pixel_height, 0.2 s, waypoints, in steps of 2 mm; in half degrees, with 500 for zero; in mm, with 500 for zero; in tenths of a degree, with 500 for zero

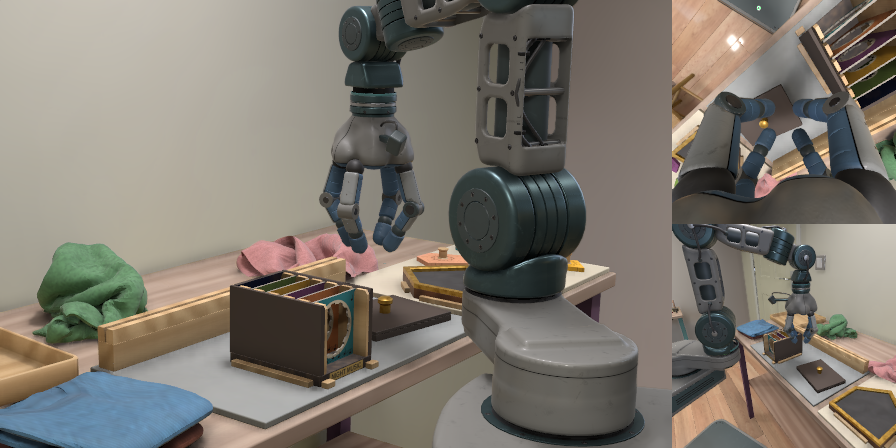R 50 319 1428, 0 100 -1, -87 1 49, 38, tips 0 -28 158, 28 0 157, 0 29 157, -29 0 158. Base. Camera 1248, 0 21 98, 100 -2 0

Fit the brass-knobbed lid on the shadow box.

R376240458501481501499t500500500i500500500m500499500r501500500 B500500500
